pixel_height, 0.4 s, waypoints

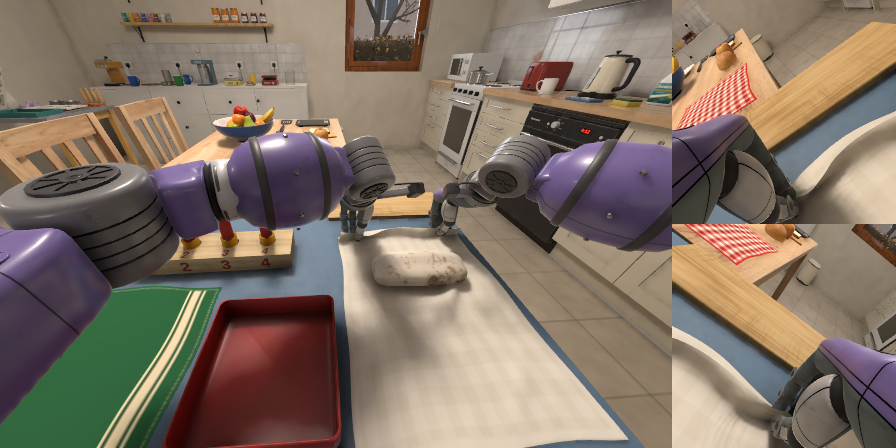R 238 319 432, 1 100 1, -7 -1 100, 0, tips 16 42 122, 21 55 124, 4 54 123, -12 53 121. L 51 318 422, 0 100 2, 6 1 -100, 0, tips 13 -37 125, 17 -50 125, 5 -49 125, -12 -47 122. Base. Camera 333, 0 57 82, 100 0 0

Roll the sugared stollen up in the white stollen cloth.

R441224036502500500500t501515494i499489496m500498499r500499500 L358227036501500500500t504474489i502515494m500507496r500500500 B500500500
